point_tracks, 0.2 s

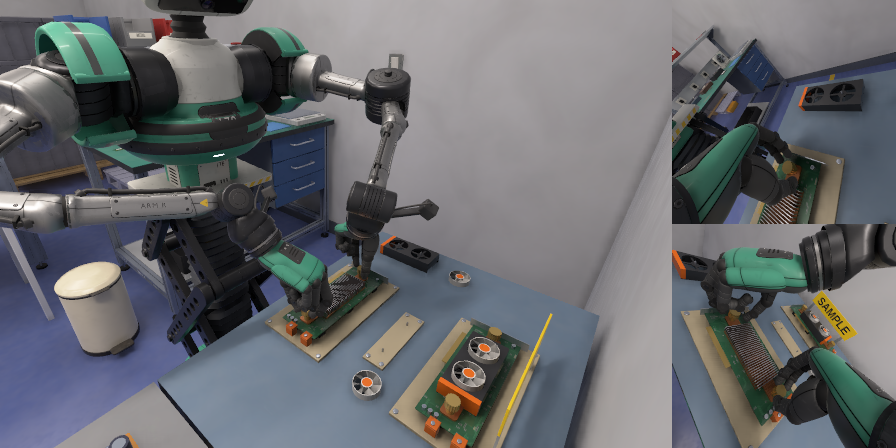R -53 144 618, -1 88 47, 98 10 -18, 12, tips 15 34 124, 24 61 126, 6 62 125, -10 40 65, -21 39 59. L 54 87 724, -2 88 48, 11 48 -87, 26, tips 15 -26 125, 24 -67 126, 6 -67 125, -10 -40 66, -21 -39 60. Base. Camera 471, 1 -88 -47
0: (302.1, 247.2, 0.561)
1: (295.9, 304.1, 0.621)
2: (313.6, 306.7, 0.615)
3: (0.015, 0.034, 0.124)
4: (0.024, 0.061, 0.126)
5: (0.006, 0.062, 0.125)
6: (-0.010, 0.040, 0.065)
7: (-0.021, 0.039, 0.059)
10: (364.8, 213.3, 0.667)
11: (363.5, 272.1, 0.704)
12: (359.5, 259.0, 0.745)
13: (0.015, -0.026, 0.125)
14: (0.024, -0.067, 0.126)
15: (0.006, -0.067, 0.125)
16: (-0.010, -0.040, 0.066)
17: (-0.021, -0.039, 0.060)
base: (0.000, 0.000, 0.000)

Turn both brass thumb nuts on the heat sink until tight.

0: (302.1, 246.9, 0.561)
1: (299.6, 303.7, 0.621)
2: (309.9, 306.6, 0.614)
3: (0.018, 0.058, 0.114)
4: (0.021, 0.046, 0.121)
5: (0.006, 0.050, 0.120)
6: (-0.010, 0.040, 0.063)
7: (-0.021, 0.039, 0.056)
10: (364.6, 213.3, 0.667)
11: (363.3, 272.1, 0.704)
12: (359.4, 259.1, 0.745)
13: (0.016, -0.026, 0.125)
15: (0.006, -0.068, 0.125)
17: (-0.022, -0.039, 0.060)
